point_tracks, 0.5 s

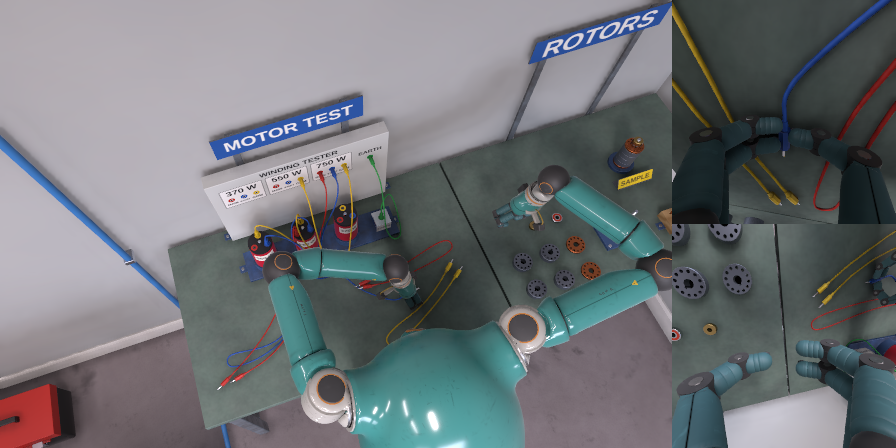R 478 -11 1478, -16 40 90, -95 20 -26, 23, tips 0 -20 129, 12 19 131, -12 19 130. L 220 210 1602, 28 40 87, -42 -77 49, 5, tips 0 13 129, 12 -9 130, -12 -10 130. Base. Camera 1548, -5 -43 -90
0: (528.9, 200.2, 1.370)
1: (514.2, 217.7, 1.484)
2: (501.0, 220.7, 1.473)
3: (0.000, -0.020, 0.129)
4: (0.012, 0.019, 0.131)
5: (-0.012, 0.019, 0.130)
10: (401.5, 280.7, 1.497)
11: (406.3, 289.5, 1.608)
12: (410.4, 296.4, 1.596)
13: (0.000, 0.013, 0.129)
14: (0.012, -0.009, 0.130)
15: (-0.012, -0.010, 0.130)
base: (0.000, 0.000, 0.000)

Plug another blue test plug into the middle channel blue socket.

0: (528.8, 200.0, 1.370)
1: (514.2, 217.5, 1.484)
2: (500.9, 220.5, 1.473)
3: (0.000, -0.021, 0.129)
10: (401.2, 279.0, 1.486)
11: (406.4, 288.7, 1.595)
12: (409.7, 294.3, 1.585)
13: (0.000, -0.006, 0.116)
14: (0.012, 0.006, 0.121)
15: (-0.012, 0.007, 0.120)
